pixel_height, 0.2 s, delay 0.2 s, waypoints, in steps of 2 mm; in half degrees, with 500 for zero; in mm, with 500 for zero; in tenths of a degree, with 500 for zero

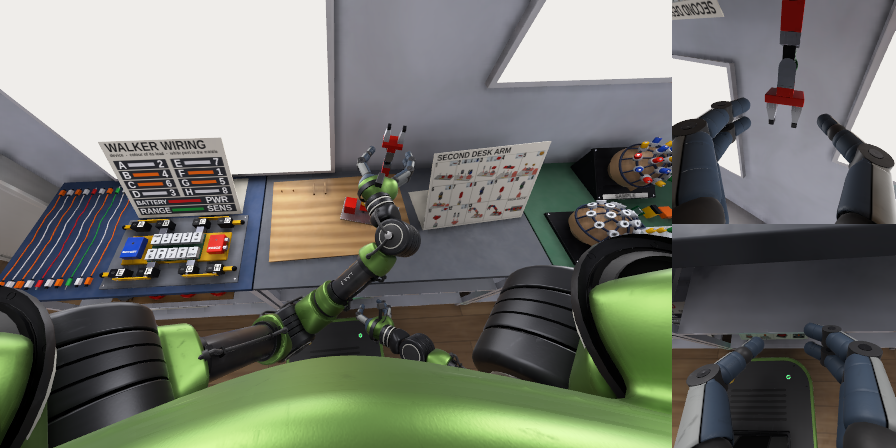R 127 857 138, -9 75 66, 99 1 13, 44, tips 0 -31 145, 12 30 147, -12 30 147. L 135 413 432, 34 0 94, -94 0 34, 74, tips 0 46 145, 12 -45 146, -12 -45 147. Base. Camera 1522, 0 87 49, 100 0 0

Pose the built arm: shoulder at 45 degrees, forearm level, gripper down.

R370305333502500499501t500500500i500500500m500500500 L391141555500500500501t500501500i500500500m500500500 B500500500
